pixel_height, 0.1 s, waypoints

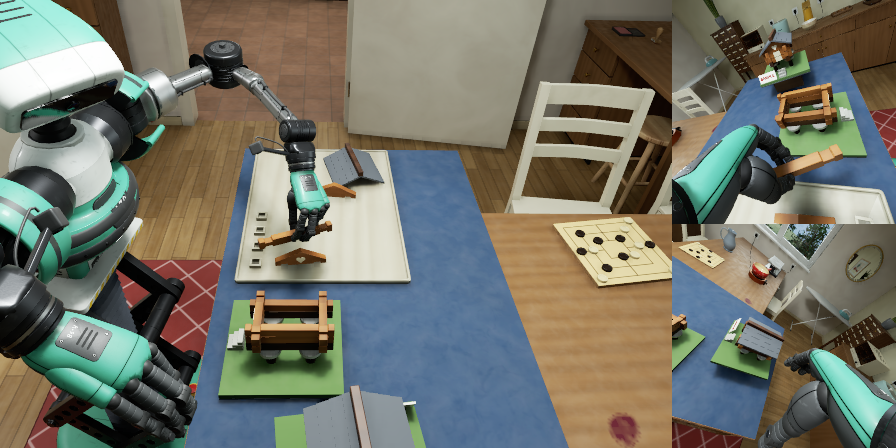R -204 514 309, 0 100 0, 99 0 -13, 96, tips 15 -12 123, 21 106 124, 4 106 125, -13 107 122, -28 104 102. L -67 761 870, -20 97 -11, -49 0 87, 11, tips 14 -33 124, 24 -58 126, 6 -60 125, -10 -43 56, -22 -42 51. Base. Camera 915, 2 64 76, 100 -3 0

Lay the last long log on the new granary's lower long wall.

R133398401500500501500 L292279148498540499489t502484495i498508497m500506497r500501500l501500500 B500499500
